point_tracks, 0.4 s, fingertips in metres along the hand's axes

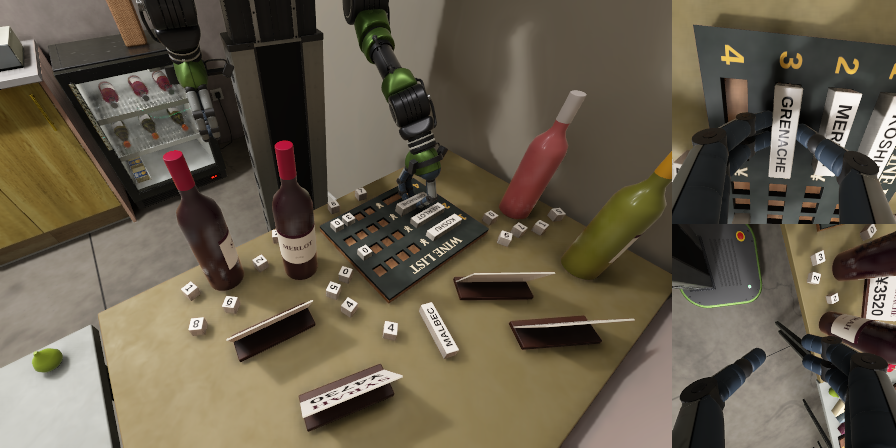R -279 -205 683, 13 88 46, 38 39 -84, 37, tips 0 -28 146, 12 26 146, -12 26 146. L 204 -63 800, 1 70 71, 58 58 -57, 19, tips 0 18 145, 12 -18 146, -12 -17 146. Base. Camera 1389, -1 -70 -72
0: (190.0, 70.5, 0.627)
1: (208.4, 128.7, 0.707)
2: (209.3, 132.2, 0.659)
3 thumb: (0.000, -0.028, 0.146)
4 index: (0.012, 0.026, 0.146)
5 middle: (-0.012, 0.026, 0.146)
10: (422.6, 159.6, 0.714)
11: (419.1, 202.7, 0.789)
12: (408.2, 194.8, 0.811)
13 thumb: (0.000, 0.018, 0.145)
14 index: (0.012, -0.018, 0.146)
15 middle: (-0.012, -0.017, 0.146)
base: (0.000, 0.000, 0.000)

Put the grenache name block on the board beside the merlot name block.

0: (189.9, 70.6, 0.627)
1: (208.3, 128.8, 0.707)
2: (209.2, 132.4, 0.659)
4 index: (0.012, 0.027, 0.147)
5 middle: (-0.012, 0.027, 0.147)
10: (422.4, 160.4, 0.716)
11: (416.9, 201.9, 0.795)
12: (410.2, 197.0, 0.808)
13 thumb: (0.000, 0.002, 0.138)
14 index: (0.012, -0.002, 0.140)
15 middle: (-0.012, -0.002, 0.141)
